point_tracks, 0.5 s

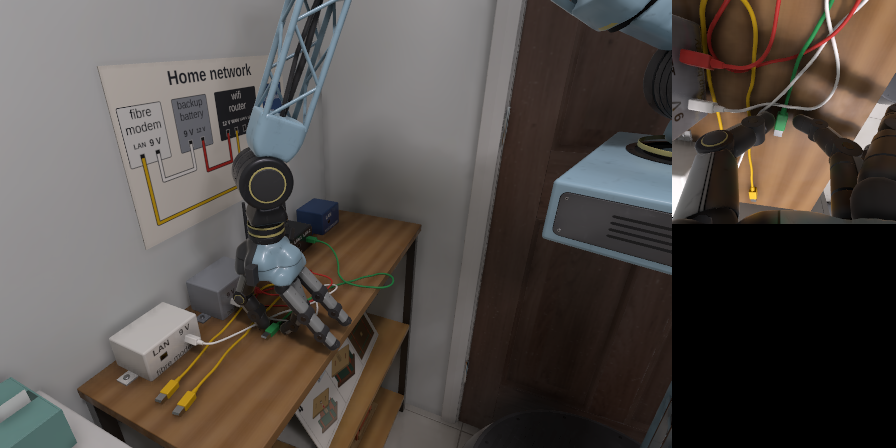R -113 179 706, 0 90 43, 95 13 -28, 23, tips 0 -24 176, 30 125 157, 0 22 178, -30 122 159. Camera 483, -2 -90 -43
0: (268.6, 264.4, 0.655)
1: (263.1, 318.2, 0.712)
2: (284.1, 322.9, 0.700)
3: (0.000, -0.024, 0.176)
4: (0.030, 0.125, 0.157)
5: (0.000, 0.022, 0.178)
6: (-0.030, 0.122, 0.159)

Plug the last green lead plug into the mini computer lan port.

0: (269.1, 263.0, 0.659)
1: (264.2, 316.7, 0.717)
2: (283.9, 321.1, 0.705)
3: (0.000, -0.022, 0.176)
5: (0.000, 0.019, 0.178)
6: (-0.030, 0.125, 0.157)
